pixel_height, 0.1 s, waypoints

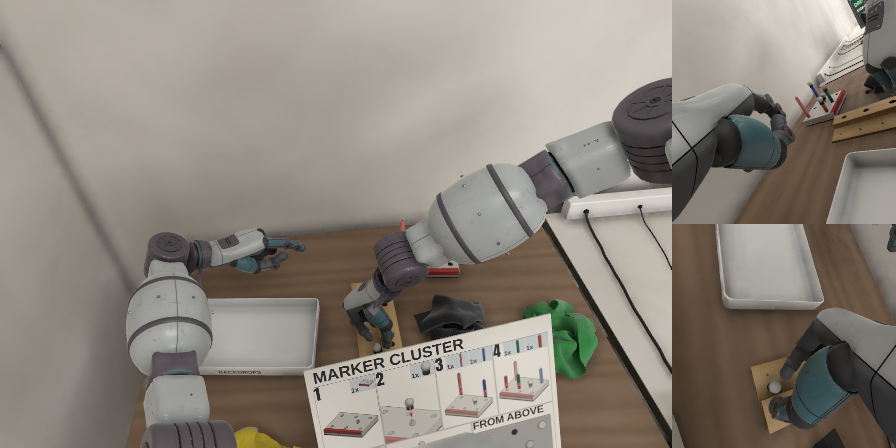R 31 875 608, 24 95 -20, -72 31 62, 14, tips 21 34 153, 23 82 155, 9 54 93. L -199 811 771, 42 87 26, -74 49 -46, 0, tips 44 -96 117, 40 -136 150, 8 -50 80. Base. Camera 931, -4 66 75, 100 6 0

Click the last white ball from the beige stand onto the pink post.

R375339045500500500499t500500500i500500501m500500500 L273265121t500500500i500500500m500500500 B500500500
